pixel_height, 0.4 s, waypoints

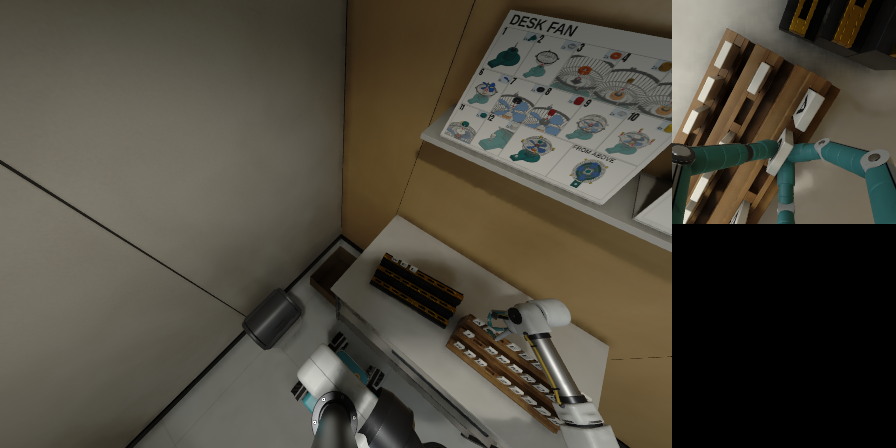R 620 990 151, 0 100 0, 67 0 75, 3, tips 0 -11 197, 4 5 196, -4 5 196. Base. Camera 1128, 0 83 56, 100 1 0

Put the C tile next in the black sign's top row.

R492328150500500500534t500528488i470481483m530481483 B500500500
